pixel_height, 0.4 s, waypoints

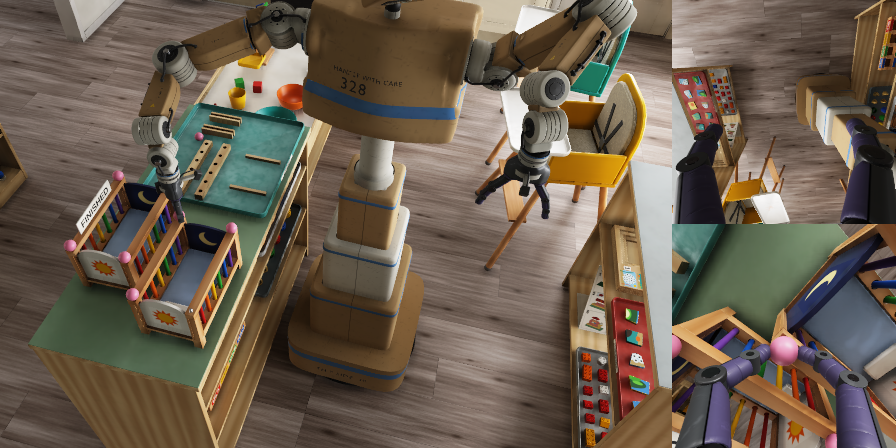R -406 1247 1097, 0 100 0, 41 0 -91, 24, tips 0 -21 146, 0 20 146. L 436 954 884, 0 100 0, -96 0 27, 126, tips 0 75 146, 0 -74 147. Base. Camera 1439, 3 76 65, 100 -4 0

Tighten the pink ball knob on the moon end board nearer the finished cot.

R178212191500615500485t500513495i500482493 L512206484500500500500 B500500500
